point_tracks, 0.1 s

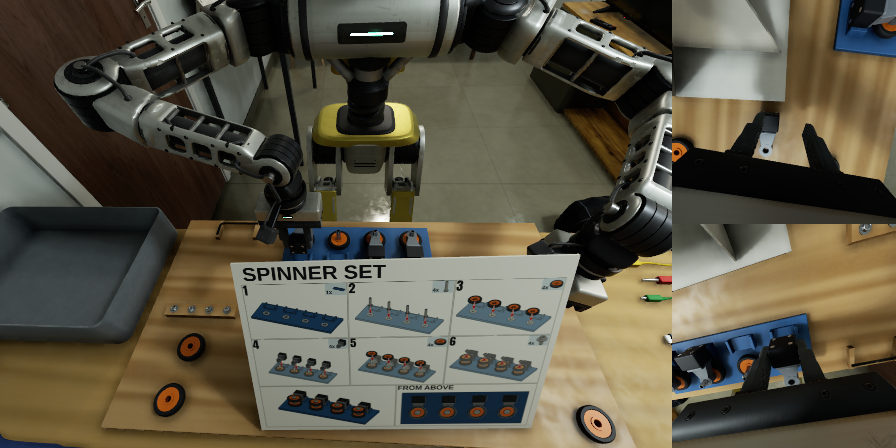R -77 36 619, 4 62 78, -100 -1 6, 35. L 331 126 539, -23 59 77, 17 -76 63, 54. Base. Camera 593, -4 -62 -78
0: (287.2, 200.2, 0.525)
1: (310.4, 240.7, 0.617)
2: (283.6, 240.4, 0.620)
10: (579.9, 260.3, 0.447)
11: (518.0, 276.1, 0.563)
12: (527.2, 314.0, 0.516)
base: (0.000, 0.000, 0.000)

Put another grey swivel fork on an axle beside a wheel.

0: (287.2, 200.2, 0.525)
1: (308.0, 240.6, 0.617)
2: (286.0, 240.3, 0.620)
10: (590.7, 275.1, 0.435)
11: (522.3, 287.5, 0.550)
12: (536.5, 328.3, 0.504)
